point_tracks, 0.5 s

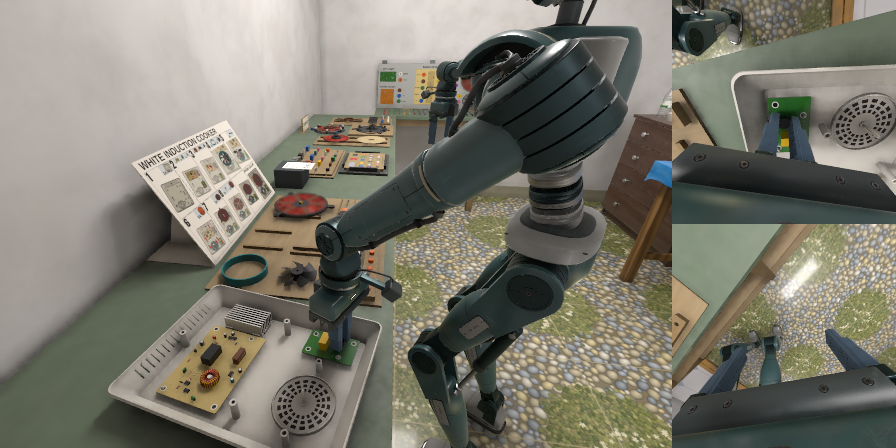R 362 -303 1184, 1 88 47, 66 -36 66, 110. L 8 203 602, 0 89 47, -57 38 -73, 15. Base. Camera 1275, -1 -88 -47
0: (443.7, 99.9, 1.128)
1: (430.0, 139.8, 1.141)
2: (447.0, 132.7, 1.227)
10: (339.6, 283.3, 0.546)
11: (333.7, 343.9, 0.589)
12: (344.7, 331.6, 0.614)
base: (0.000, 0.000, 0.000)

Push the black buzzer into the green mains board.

0: (443.6, 99.9, 1.127)
1: (430.0, 139.8, 1.141)
2: (446.9, 132.7, 1.227)
10: (339.5, 283.8, 0.546)
11: (331.2, 347.1, 0.584)
12: (346.9, 329.5, 0.620)
